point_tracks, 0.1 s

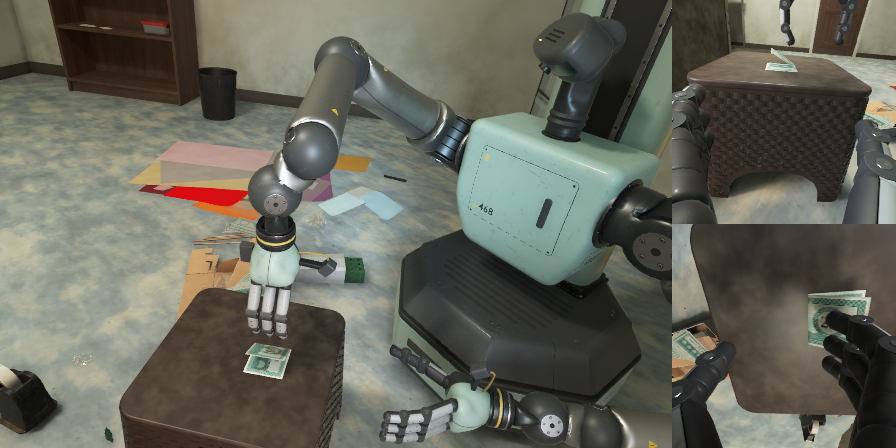R -101 147 725, -7 83 56, -16 54 -82, 80, tips 0 -54 145, 23 44 147, 0 43 147, -23 43 147. L 98 267 690, -98 -16 12, 19 -50 85, 126, tips 0 76 145, 23 -74 147, 0 -74 147, -23 -74 147. Camera 841, 8 -85 -51
0: (275.4, 253.3, 0.658)
1: (283.7, 288.5, 0.766)
2: (267.8, 329.7, 0.684)
3: (0.000, -0.054, 0.145)
4: (0.023, 0.044, 0.147)
5: (0.000, 0.043, 0.147)
6: (-0.023, 0.043, 0.147)
10: (468.9, 401.3, 0.675)
11: (397.4, 352.0, 0.752)
12: (391.1, 425.8, 0.629)
13: (0.000, 0.076, 0.145)
14: (0.023, -0.074, 0.147)
15: (0.000, -0.074, 0.147)
16: (-0.023, -0.074, 0.147)

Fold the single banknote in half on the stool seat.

0: (274.9, 255.0, 0.656)
1: (281.8, 294.0, 0.756)
2: (268.9, 327.2, 0.690)
3: (0.000, -0.044, 0.145)
4: (0.023, 0.033, 0.147)
5: (0.000, 0.031, 0.147)
6: (-0.023, 0.032, 0.147)
10: (468.9, 401.2, 0.675)
11: (397.4, 352.0, 0.752)
12: (391.1, 425.7, 0.629)
